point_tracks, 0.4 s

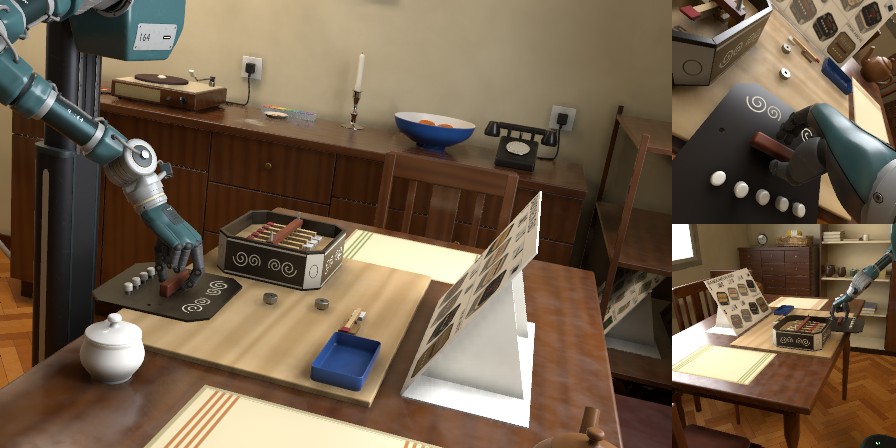R -291 99 1389, -17 95 28, 95 24 -23, 31, tips 15 23 125, 24 69 125, 6 69 125, -10 40 59, -22 40 53. Base. Camera 1321, 13 -95 -28
0: (182.1, 214.7, 1.356)
1: (162.0, 274.0, 1.395)
2: (187.2, 281.0, 1.384)
3: (0.015, 0.023, 0.125)
4: (0.024, 0.069, 0.125)
5: (0.006, 0.069, 0.125)
6: (-0.010, 0.040, 0.059)
7: (-0.022, 0.040, 0.053)
base: (0.000, 0.000, 0.000)

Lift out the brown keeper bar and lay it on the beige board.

0: (182.8, 208.5, 1.353)
1: (162.1, 268.0, 1.392)
2: (188.3, 275.3, 1.380)
3: (0.015, 0.022, 0.125)
4: (0.024, 0.070, 0.125)
5: (0.006, 0.070, 0.125)
6: (-0.010, 0.040, 0.063)
7: (-0.022, 0.040, 0.059)
